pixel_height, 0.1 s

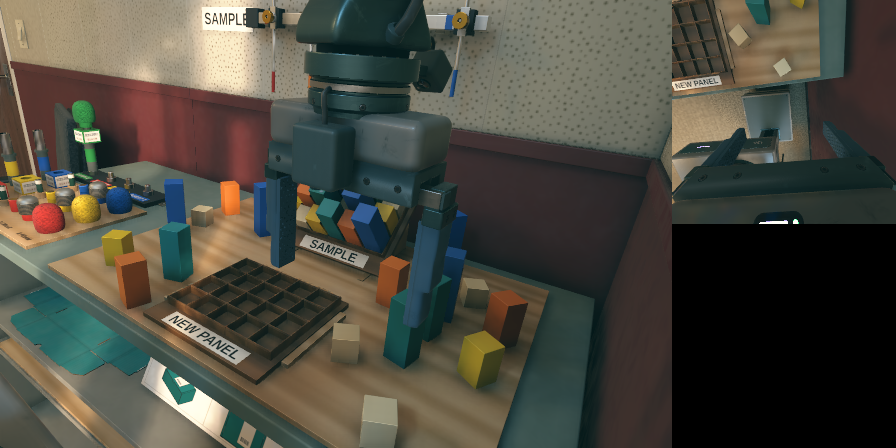R 16 150 266, 0 100 0, 81 0 -58, 110. Base. Camera 408, 3 38 92, 100 -7 0

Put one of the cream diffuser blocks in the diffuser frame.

R342274258 B542501515
